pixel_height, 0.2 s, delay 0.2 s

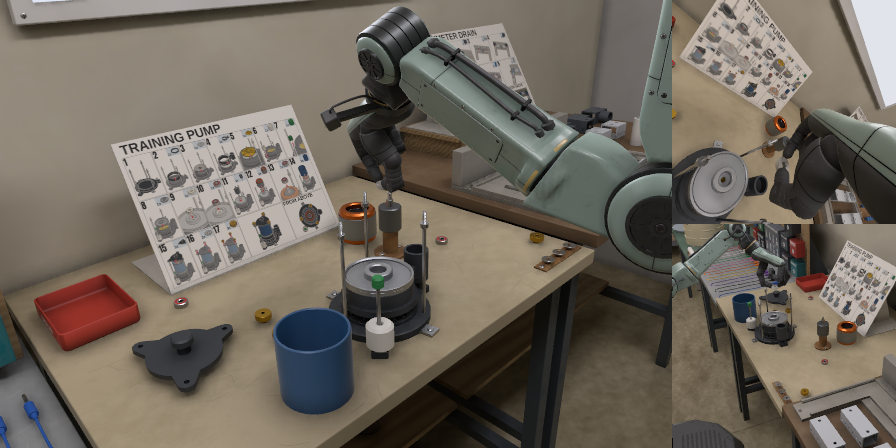R 61 294 809, 24 96 12, -31 -4 95, 9, tips 22 35 129, 24 74 131, 8 54 76, -14 52 67. Base. Camera 516, -2 40 91, 100 6 0

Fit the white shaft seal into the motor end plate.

R377213182499504500491t500506497i501493497m500500500r500499501 B500500500
